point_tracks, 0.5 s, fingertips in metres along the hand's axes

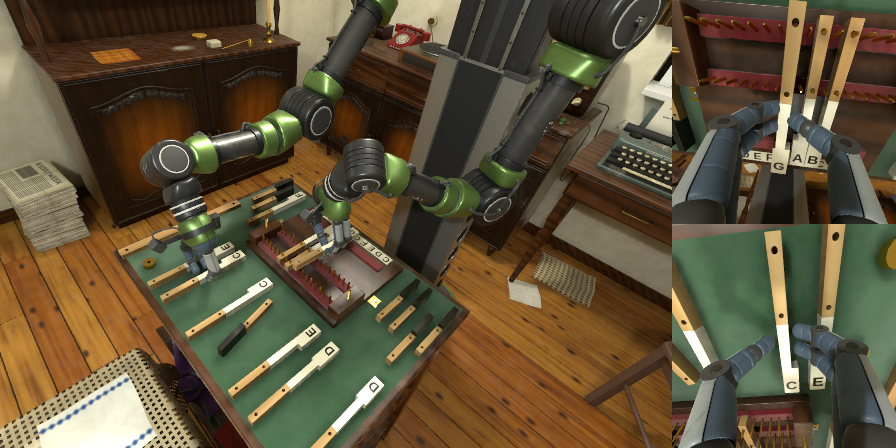R -275 97 736, -12 74 66, -70 -53 47, 20, tips 0 -19 145, 12 18 146, -12 18 146. L -18 46 782, -8 80 60, -71 -47 53, 6, tips 0 11 144, 12 -11 146, -12 -11 146. Base. Camera 1397, 11 -74 -66
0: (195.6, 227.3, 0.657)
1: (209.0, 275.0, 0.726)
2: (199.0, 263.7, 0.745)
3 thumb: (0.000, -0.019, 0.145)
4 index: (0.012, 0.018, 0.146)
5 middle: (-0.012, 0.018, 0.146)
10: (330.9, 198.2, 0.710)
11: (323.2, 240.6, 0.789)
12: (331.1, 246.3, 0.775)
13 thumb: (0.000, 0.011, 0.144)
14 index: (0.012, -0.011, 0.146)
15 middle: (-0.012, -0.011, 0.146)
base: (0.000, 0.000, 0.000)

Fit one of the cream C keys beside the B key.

0: (196.3, 229.6, 0.661)
1: (209.5, 276.8, 0.731)
2: (199.6, 265.6, 0.749)
5 middle: (-0.012, 0.019, 0.146)
10: (330.1, 200.5, 0.715)
11: (323.4, 243.0, 0.792)
12: (329.6, 247.4, 0.781)
13 thumb: (0.000, -0.016, 0.129)
14 index: (0.012, 0.013, 0.133)
15 middle: (-0.012, 0.012, 0.133)
